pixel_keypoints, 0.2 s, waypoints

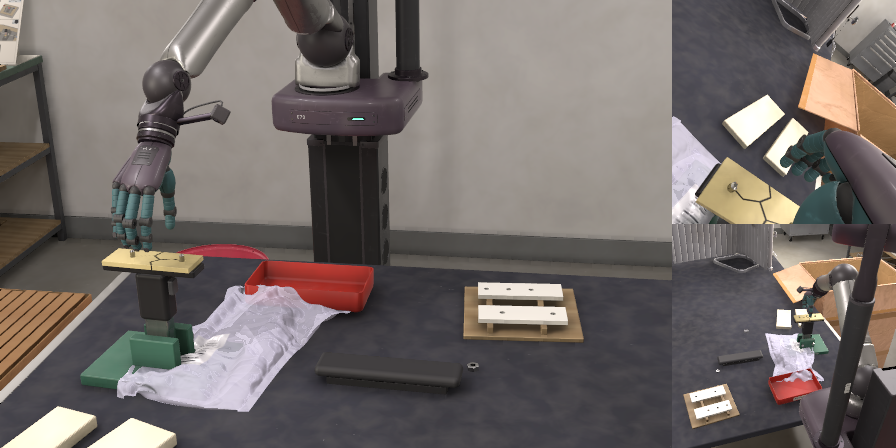R -278 12 1521, 4 93 36, -29 35 -89, 75, tips 15 2 124, 21 92 126, 4 92 126, -13 92 122, -28 93 108. Camera 791, -4 -93 -36

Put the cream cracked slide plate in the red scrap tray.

R304401502326495501299526504t500500500i500500500m500500500r500500500l501500500
